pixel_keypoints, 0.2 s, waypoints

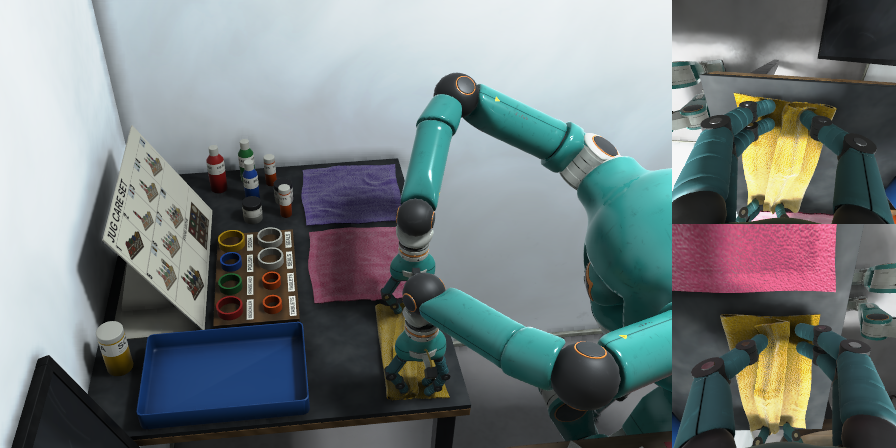R 155 173 1537, 2 79 61, 100 -7 6, 30, tips 0 -27 145, 12 20 146, -12 21 146. L 153 301 1374, 2 79 62, -99 8 -7, 27, tips 0 26 145, 12 -18 146, -12 -18 146. Base. Camera 1110, -3 -79 -61

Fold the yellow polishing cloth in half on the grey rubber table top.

R576557499559623499589619499t500497501i500508501m500507501 L585672500565739500597735501t500503501i500489500m500488501 B499501500
